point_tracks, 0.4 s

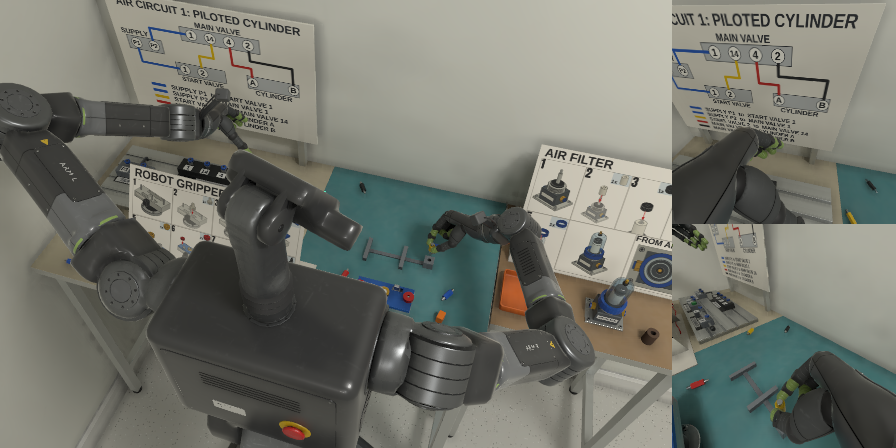R 231 49 1351, -60 63 50, -28 -75 61, 3, tips 15 34 124, 16 58 125, 7 45 64, -10 42 57, -22 41 51. L -213 -204 1318, 57 42 71, 22 75 -62, 96, tips 15 12 123, 21 -106 124, 4 -106 125, -13 -107 122, -28 -104 102. Base. Camera 1159, 0 -64 -77
0: (468.3, 211.6, 1.291)
1: (434.1, 247.4, 1.344)
2: (430.4, 240.1, 1.358)
3: (0.015, 0.034, 0.124)
4: (0.016, 0.058, 0.125)
5: (0.007, 0.045, 0.064)
6: (-0.010, 0.042, 0.057)
7: (-0.022, 0.041, 0.051)
10: (205.6, 105.8, 1.233)
11: (246.4, 151.8, 1.282)
12: (240.5, 119.0, 1.354)
13: (0.015, 0.012, 0.123)
14: (0.021, -0.106, 0.124)
15: (0.004, -0.106, 0.125)
16: (-0.013, -0.107, 0.122)
17: (-0.028, -0.104, 0.102)
base: (0.000, 0.000, 0.000)

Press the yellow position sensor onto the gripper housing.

0: (450.1, 206.2, 1.237)
1: (421.9, 250.6, 1.279)
2: (416.2, 244.7, 1.289)
3: (0.016, 0.041, 0.122)
4: (0.017, 0.050, 0.123)
5: (0.007, 0.045, 0.063)
6: (-0.010, 0.042, 0.056)
7: (-0.021, 0.041, 0.051)
10: (205.5, 105.8, 1.233)
11: (246.3, 151.8, 1.282)
12: (240.4, 118.9, 1.354)
